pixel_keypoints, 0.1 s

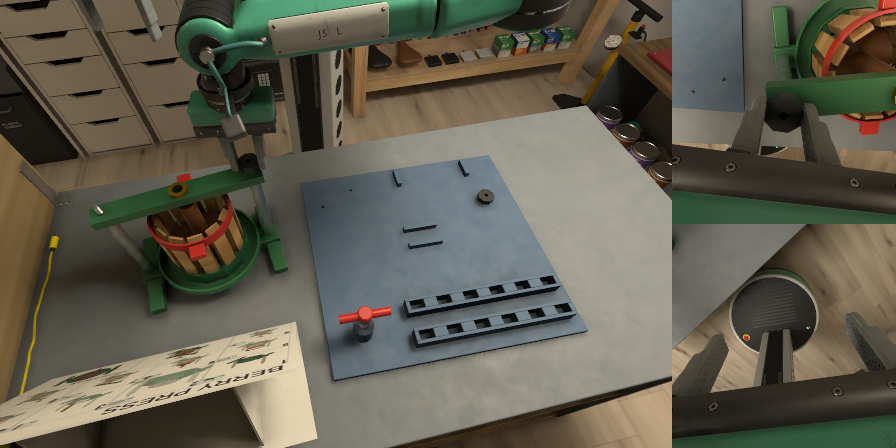R -371 -347 674, 2 56 83, -95 -24 18, 110. L -140 -100 610, 1 57 82, -100 8 -4, 32. Base. Camera 684, -2 -56 -83

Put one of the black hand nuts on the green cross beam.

R252113500321214500259197500 L394313504401401515424411496 B500500500
